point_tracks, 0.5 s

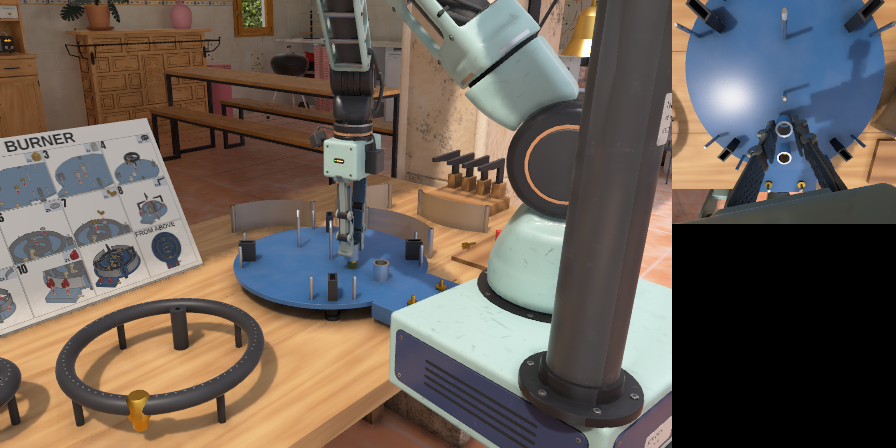R 27 30 1020, -1 94 34, 48 -30 83, 26. Base. Camera 462, 0 -94 -34
0: (351.5, 172.8, 0.979)
1: (344.2, 244.4, 1.001)
2: (356.3, 236.0, 1.039)
base: (0.000, 0.000, 0.000)

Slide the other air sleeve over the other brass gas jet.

0: (351.8, 183.3, 0.985)
1: (347.8, 251.8, 1.017)
2: (353.4, 247.8, 1.034)
